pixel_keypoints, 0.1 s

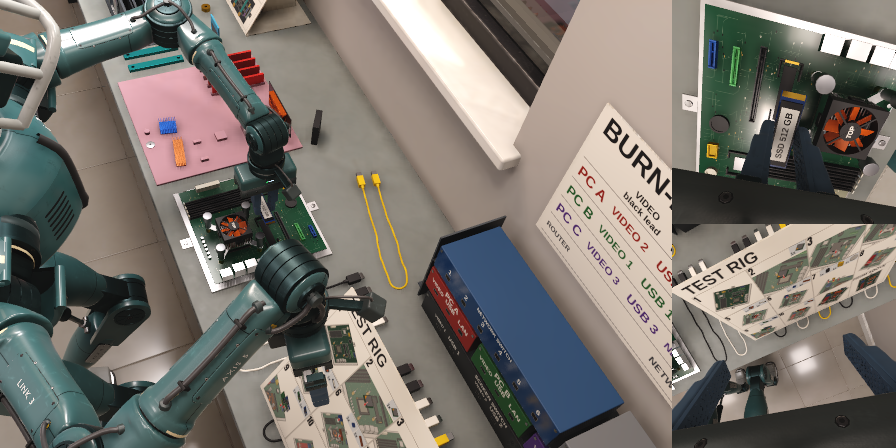R -33 171 878, 7 56 82, 22 80 -56, 110. L -145 -37 1360, -11 59 80, -91 27 -33, 20. Base. Camera 1170, 11 -59 -80

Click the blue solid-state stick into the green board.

R464631500 L434437513427495514437491509 B500500500
